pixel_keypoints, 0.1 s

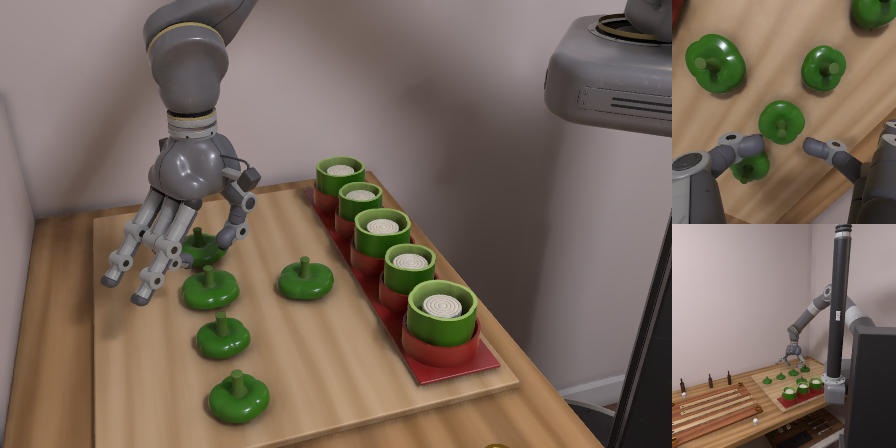R -177 42 907, -1 88 47, -63 36 -68, 46, tips 0 -36 158, 30 124 157, 0 33 160, -30 125 157. Base. Camera 569, -1 -87 -50

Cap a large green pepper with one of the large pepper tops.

R362424501387531502347560498t500500500i500499500m500500500r500500500 B500500500
